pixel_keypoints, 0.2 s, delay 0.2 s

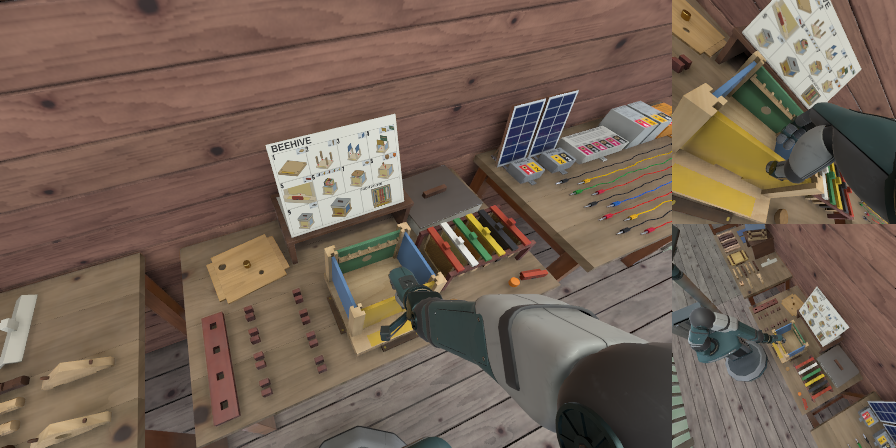R 159 175 732, 14 50 86, -20 -83 52, 31, tips 15 24 124, 21 69 125, 4 70 125. Base. Head 70 53. Camera 873, 0 -61 -79

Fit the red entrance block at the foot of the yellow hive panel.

R566576491566617490559584495t500500500i500500500m500500500 B500500500
